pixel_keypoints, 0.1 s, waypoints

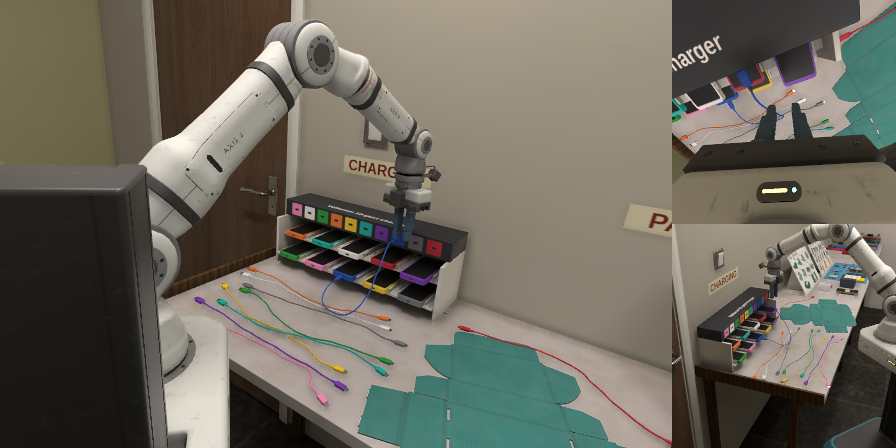R 165 25 982, -6 95 31, 63 28 -72, 21. Base. Camera 537, 7 -95 -31

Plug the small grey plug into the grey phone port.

R575474423566544431572554420 B500500500
